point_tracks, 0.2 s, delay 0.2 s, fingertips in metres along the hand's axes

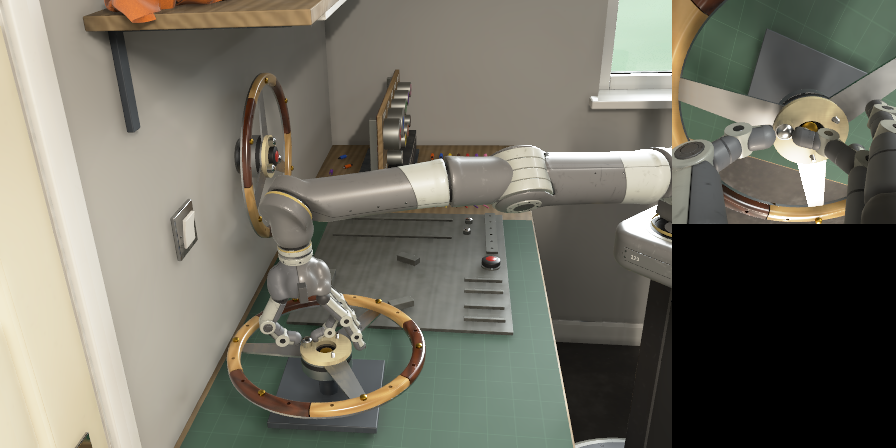R -55 216 1302, 8 90 44, 98 -15 12, 17, tips 0 -21 158, 30 99 175, 0 19 160, -30 94 177. Base. Camera 879, -6 -90 -43
0: (298.5, 283.8, 1.249)
1: (295.7, 340.9, 1.299)
2: (315.1, 337.5, 1.304)
3 thumb: (0.000, -0.021, 0.158)
4 index: (0.030, 0.099, 0.175)
5 middle: (0.000, 0.019, 0.160)
6 ring: (-0.030, 0.094, 0.177)
base: (0.000, 0.000, 0.000)

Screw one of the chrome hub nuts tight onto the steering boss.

0: (299.1, 283.8, 1.249)
1: (298.7, 344.4, 1.289)
2: (311.3, 332.9, 1.318)
3 thumb: (0.000, -0.022, 0.158)
4 index: (0.030, 0.114, 0.166)
5 middle: (0.000, 0.021, 0.160)
6 ring: (-0.030, 0.112, 0.167)
